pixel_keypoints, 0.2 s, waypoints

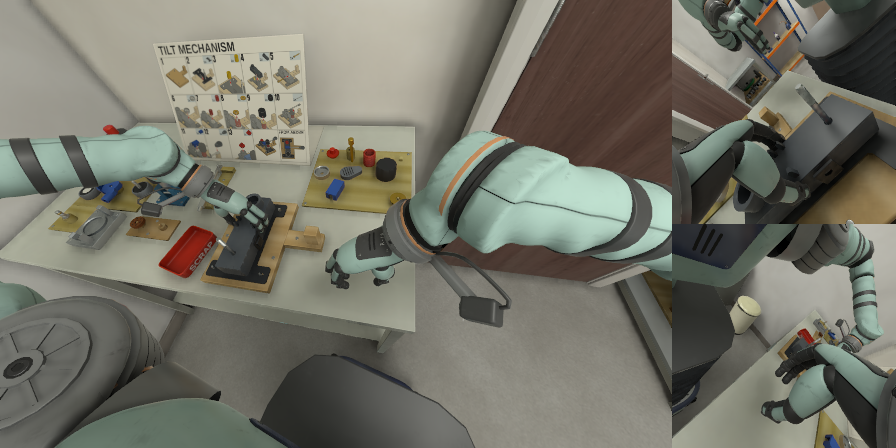R 36 80 324, 10 54 83, -99 -2 14, 34, tips 13 16 105, 21 62 105, 6 63 106. L -194 4 498, 10 56 82, -98 -10 19, 49, tips 13 -9 105, 20 -71 105, 6 -71 105. Base. Head 23 42. Camera 443, -11 -54 -83

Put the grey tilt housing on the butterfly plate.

R523521500543583499505580499t500500500i500500500m500500500 L384446499397499502428503500t500502500i500498500m500498500 B500499500
